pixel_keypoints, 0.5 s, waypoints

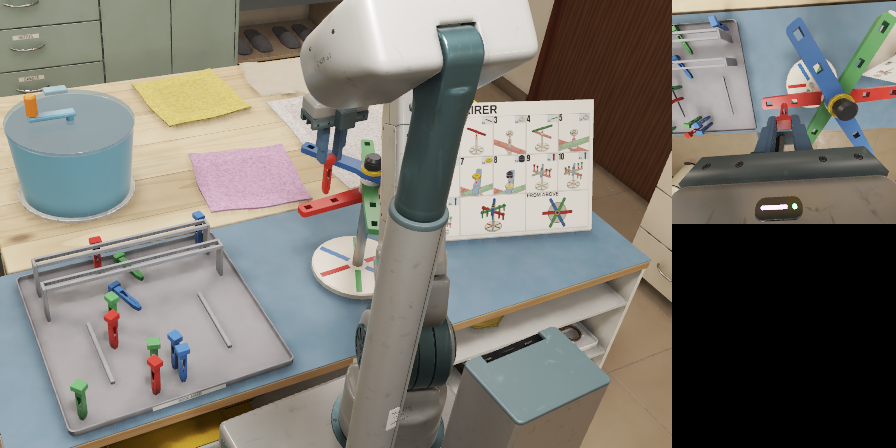R -12 -126 1444, -12 79 60, 86 -23 46, 21. Base. Camera 1901, 10 -79 -60

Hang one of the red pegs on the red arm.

R510314511498402514507399507 B500500500
